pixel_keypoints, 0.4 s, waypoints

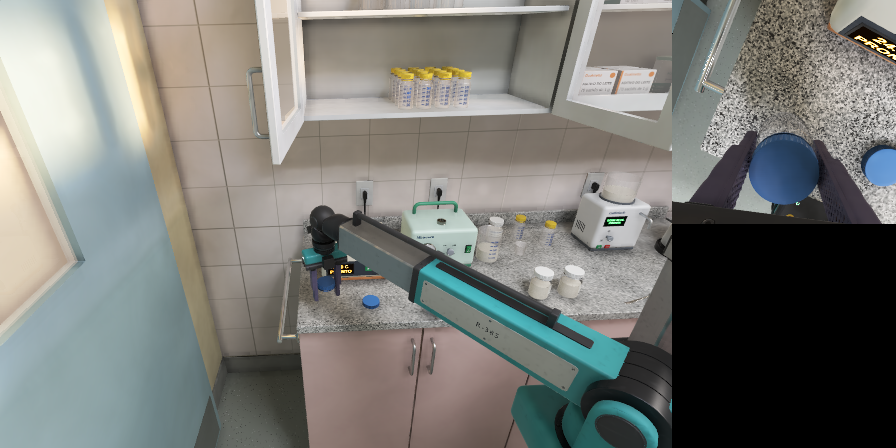R -30 220 1155, 3 88 47, 94 -18 28, 60. Camera 804, -2 -88 -47

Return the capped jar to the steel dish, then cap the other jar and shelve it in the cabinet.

R505534482496585485516579480
